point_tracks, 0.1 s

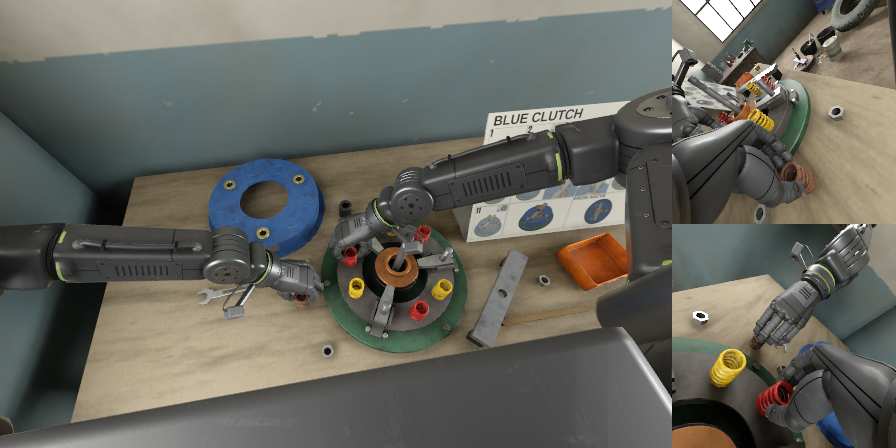R 31 64 614, -1 55 84, -99 8 -6, 23, tips 13 21 104, 18 56 106, 4 56 105, -10 51 102, -23 53 92. L -71 148 596, 0 52 85, -100 3 -2, 27, tips 14 -19 105, 18 -58 106, 3 -59 106, -10 -53 102, -23 -54 92. Base. Camera 1457, 0 -52 -85
0: (352.8, 222.3, 0.513)
1: (359.5, 252.5, 0.615)
2: (339.4, 254.4, 0.612)
3: (0.013, 0.021, 0.104)
4: (0.018, 0.056, 0.106)
5: (0.004, 0.056, 0.105)
6: (-0.010, 0.051, 0.102)
7: (-0.023, 0.053, 0.092)
10: (293.2, 273.4, 0.493)
11: (288.7, 295.8, 0.595)
12: (311.8, 294.9, 0.596)
13: (0.014, -0.019, 0.105)
14: (0.018, -0.058, 0.106)
15: (0.003, -0.059, 0.106)
16: (-0.010, -0.053, 0.102)
17: (-0.023, -0.054, 0.092)
base: (0.000, 0.000, 0.000)

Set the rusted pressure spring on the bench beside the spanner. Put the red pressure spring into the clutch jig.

0: (352.6, 224.3, 0.519)
1: (355.8, 254.1, 0.621)
2: (342.8, 255.3, 0.619)
3: (0.014, 0.035, 0.100)
4: (0.017, 0.046, 0.103)
5: (0.004, 0.052, 0.103)
10: (290.3, 264.7, 0.461)
11: (282.2, 290.2, 0.563)
12: (314.3, 289.0, 0.564)
13: (0.013, -0.010, 0.105)
14: (0.018, -0.067, 0.106)
15: (0.003, -0.068, 0.106)
16: (-0.010, -0.066, 0.102)
17: (-0.024, -0.068, 0.092)
